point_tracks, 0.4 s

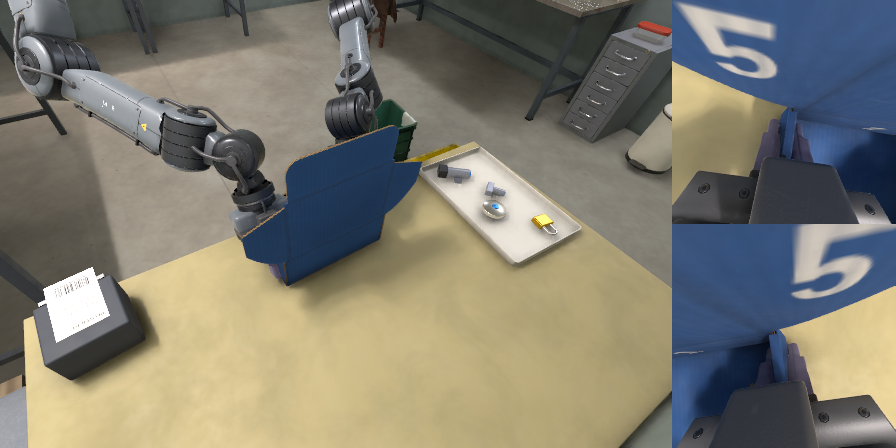R -99 77 623, 25 89 38, -84 39 -38, 12. L 72 -5 695, 24 90 36, -84 38 -38, 14. Base. Camera 555, 4 -65 -76
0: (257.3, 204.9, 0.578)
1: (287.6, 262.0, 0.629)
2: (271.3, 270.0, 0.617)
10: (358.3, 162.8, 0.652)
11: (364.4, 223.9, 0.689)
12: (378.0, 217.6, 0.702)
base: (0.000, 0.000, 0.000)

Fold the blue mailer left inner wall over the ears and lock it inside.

0: (256.9, 205.8, 0.583)
1: (285.1, 263.6, 0.632)
2: (273.6, 269.3, 0.623)
10: (357.7, 170.2, 0.669)
11: (364.4, 229.0, 0.707)
12: (376.3, 223.3, 0.718)
